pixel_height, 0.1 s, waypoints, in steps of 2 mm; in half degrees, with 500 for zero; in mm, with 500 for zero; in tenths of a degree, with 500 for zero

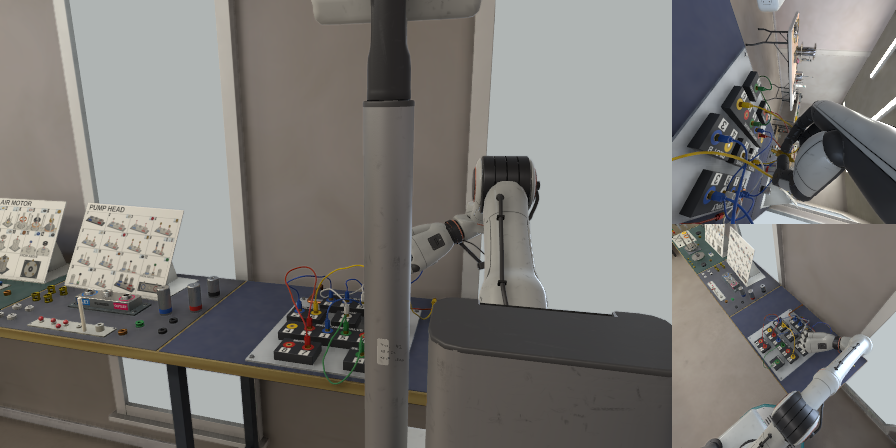R 125 467 1214, -72 56 42, -55 -7 -83, 0, tips 24 51 155, 26 77 157, 9 64 89, -14 61 80, -32 59 72. Base. Camera 1477, -1 26 97, 100 2 0

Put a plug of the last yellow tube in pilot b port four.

R380284491513488506501t504517491i504484490m500500501r500500500l501500501 B500499500
